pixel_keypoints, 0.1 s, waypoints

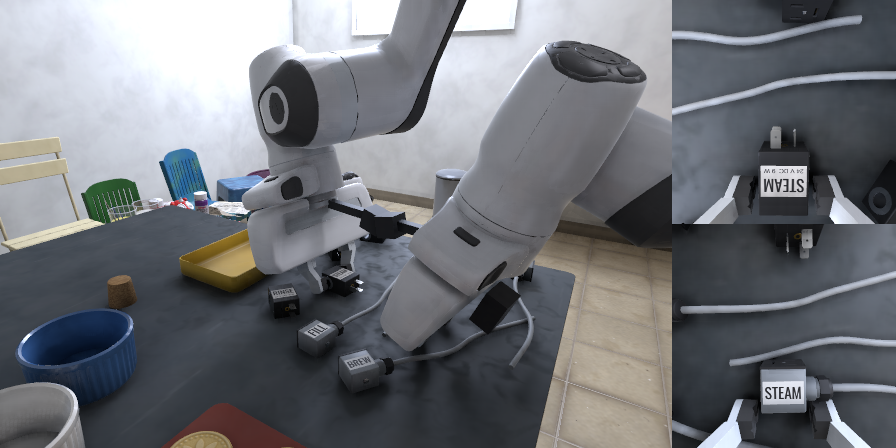R 104 105 454, -28 78 55, 68 -25 69, 38. L -5 67 559, 24 96 12, -65 25 -72, 42. Camera 269, 1 -94 -34

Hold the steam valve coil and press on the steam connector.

R648515501587655516604634483 L473443500486582515505567485
